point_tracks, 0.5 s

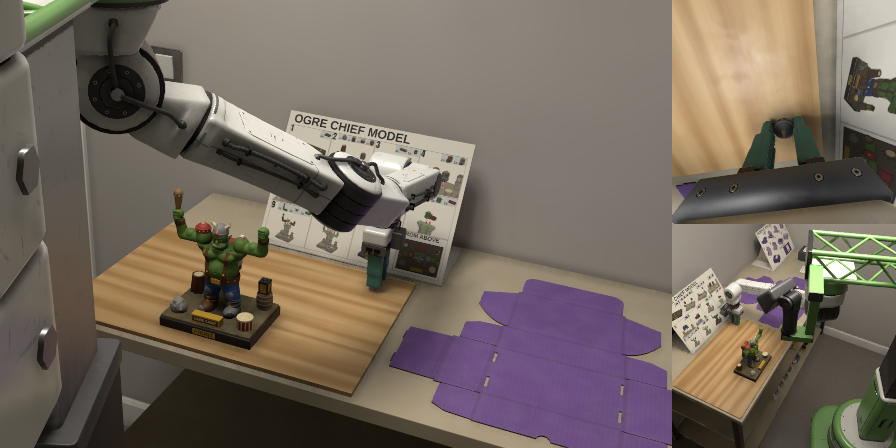R 82 106 1596, -7 90 44, 35 -39 85, 28. Base. Camera 1651, 7 -90 -43
0: (381.4, 222.3, 1.543)
1: (372.2, 281.5, 1.575)
2: (379.6, 270.8, 1.616)
base: (0.000, 0.000, 0.000)

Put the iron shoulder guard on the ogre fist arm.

0: (363.2, 200.4, 1.495)
1: (354.2, 261.5, 1.527)
2: (361.7, 251.8, 1.566)
